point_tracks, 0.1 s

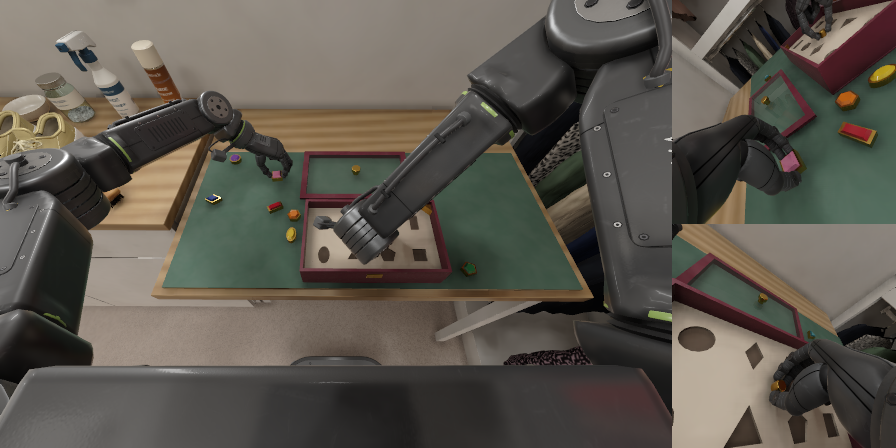R 76 24 547, 0 52 85, 48 -75 46, 12, tips 13 27 104, 20 51 105, 5 51 105, -9 36 47, -18 35 43. L -155 -133 665, 3 53 84, -99 11 -4, 22, tips 13 -21 104, 20 -56 105, 6 -56 105, -9 -35 47, -18 -35 42. Base. Head 0 57. Camera 538, 0 -54 -84
0: (378.3, 201.4, 0.445)
1: (367.1, 240.1, 0.540)
2: (373.2, 228.7, 0.554)
3: (0.013, 0.027, 0.104)
4: (0.020, 0.051, 0.105)
5: (0.005, 0.051, 0.105)
6: (-0.009, 0.036, 0.047)
7: (-0.018, 0.035, 0.043)
10: (263.9, 134.4, 0.563)
11: (267.9, 173.1, 0.664)
12: (284.1, 171.4, 0.665)
13: (0.013, -0.021, 0.104)
14: (0.020, -0.056, 0.105)
15: (0.006, -0.056, 0.105)
16: (-0.009, -0.035, 0.047)
17: (-0.018, -0.035, 0.042)
base: (0.000, 0.000, 0.000)
head: (-0.001, 1.000)

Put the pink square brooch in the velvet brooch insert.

0: (379.4, 197.3, 0.437)
1: (367.3, 238.4, 0.530)
2: (374.4, 224.8, 0.548)
3: (0.013, 0.023, 0.104)
4: (0.020, 0.056, 0.105)
5: (0.005, 0.057, 0.105)
6: (-0.009, 0.036, 0.048)
7: (-0.018, 0.035, 0.044)
10: (274.3, 122.6, 0.508)
11: (280.1, 166.5, 0.609)
12: (291.6, 165.5, 0.610)
13: (0.014, -0.033, 0.101)
14: (0.019, -0.050, 0.104)
15: (0.005, -0.051, 0.103)
16: (-0.008, -0.035, 0.047)
